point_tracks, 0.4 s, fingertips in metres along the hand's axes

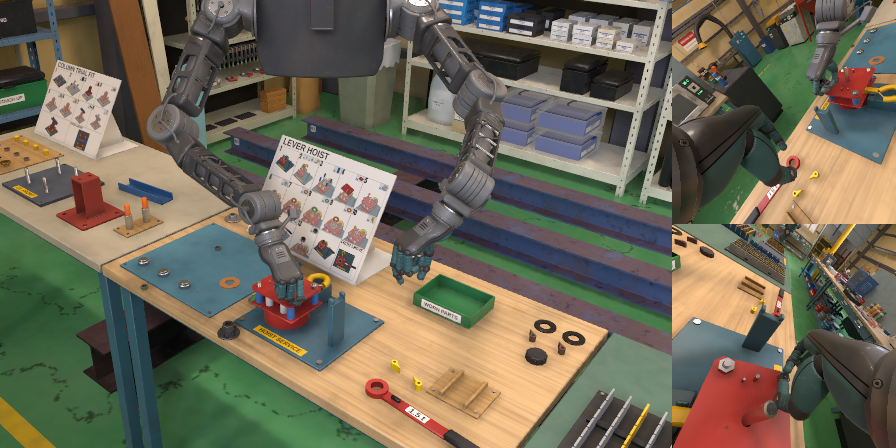R -104 174 1517, -2 88 47, 53 40 -75, 5, tips 18 33 106, 18 61 109, 7 45 63, -10 43 56. L 153 106 1384, -2 88 47, 93 -16 34, 17, tips 15 -25 125, 15 -70 125, 6 -43 74, -10 -40 66. Base. Camera 947, 2 -89 -46
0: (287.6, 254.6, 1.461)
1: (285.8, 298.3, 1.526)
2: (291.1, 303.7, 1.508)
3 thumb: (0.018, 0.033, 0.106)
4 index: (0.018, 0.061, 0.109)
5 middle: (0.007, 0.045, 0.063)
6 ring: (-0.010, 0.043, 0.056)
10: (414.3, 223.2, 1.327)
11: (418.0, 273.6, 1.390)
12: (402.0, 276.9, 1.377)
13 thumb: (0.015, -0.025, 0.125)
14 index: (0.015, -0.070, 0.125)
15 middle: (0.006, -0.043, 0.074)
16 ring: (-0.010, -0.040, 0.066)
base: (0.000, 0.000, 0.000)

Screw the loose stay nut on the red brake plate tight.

0: (287.3, 253.9, 1.464)
1: (289.4, 298.1, 1.527)
2: (287.3, 303.0, 1.510)
3 thumb: (0.018, 0.038, 0.103)
4 index: (0.019, 0.052, 0.104)
6 ring: (-0.010, 0.042, 0.056)
10: (414.3, 223.2, 1.328)
11: (418.0, 273.5, 1.390)
12: (402.0, 276.9, 1.378)
14 index: (0.015, -0.069, 0.125)
15 middle: (0.006, -0.044, 0.074)
